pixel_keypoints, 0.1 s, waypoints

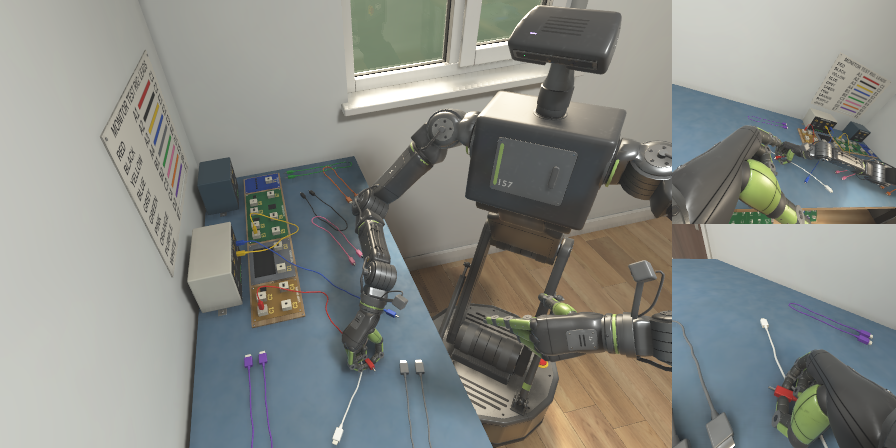R 82 345 982, 30 91 28, -86 39 -34, 1, tips 18 35 106, 19 58 107, 6 43 73, -10 41 65, -21 39 59. L 322 152 724, -27 -12 95, 93 -29 23, 72, tips 15 12 123, 15 -106 124, 6 -43 75, -10 -40 66, -22 -39 60. Base. Camera 898, -9 -76 -65

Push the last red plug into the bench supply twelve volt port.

R518649502535709501531714503t501513493i502487492m500500499r500500499l501500499 L735664500701613501657640499t500500500i501500500m500500500r500500500l500500500 B500500500
